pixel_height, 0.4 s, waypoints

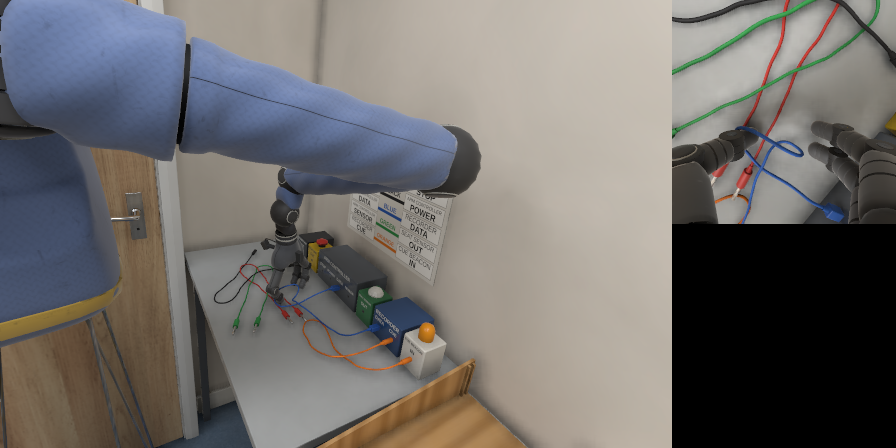R -88 588 896, 7 99 12, 48 -14 86, 64, tips 0 -43 170, 15 43 172, -15 43 172. Base. Camera 612, 3 37 93, 100 -9 0

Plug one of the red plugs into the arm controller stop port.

R278288035500501500495t500503496i500497496m500497496 B500500500
